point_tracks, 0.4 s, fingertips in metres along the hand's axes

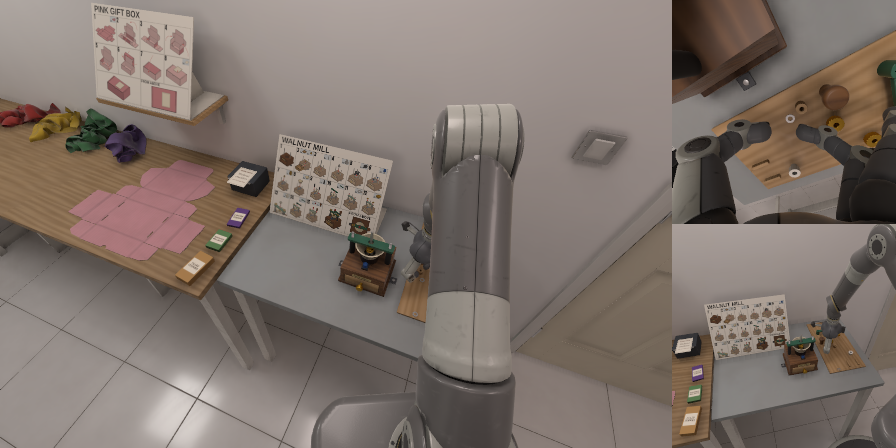R 265 150 1002, 0 67 74, 80 -44 40, 30, tips 0 -28 158, 30 124 157, 0 25 160, -30 124 157. Base. Camera 900, 0 -67 -74
0: (427.7, 247.1, 0.913)
1: (413.8, 274.6, 0.992)
2: (424.8, 266.7, 1.012)
3 thumb: (0.000, -0.028, 0.158)
4 index: (0.030, 0.124, 0.157)
5 middle: (0.000, 0.025, 0.160)
6 ring: (-0.030, 0.124, 0.157)
base: (0.000, 0.000, 0.000)

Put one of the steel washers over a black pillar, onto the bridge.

0: (430.9, 254.4, 0.939)
1: (416.6, 280.2, 1.019)
2: (428.1, 273.1, 1.037)
